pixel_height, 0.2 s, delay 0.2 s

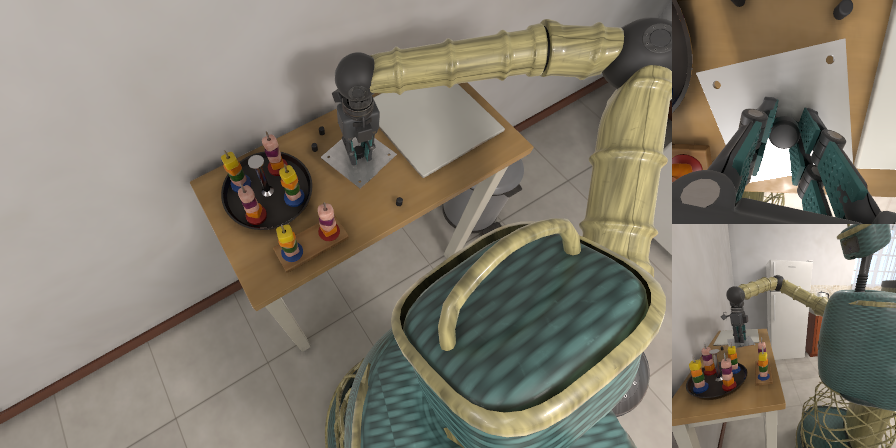R 8 810 593, 0 100 -1, 96 0 29, 25. Base. Camera 905, -5 90 44, 100 6 0

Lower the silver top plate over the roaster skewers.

R330138163500519499475 B500500500
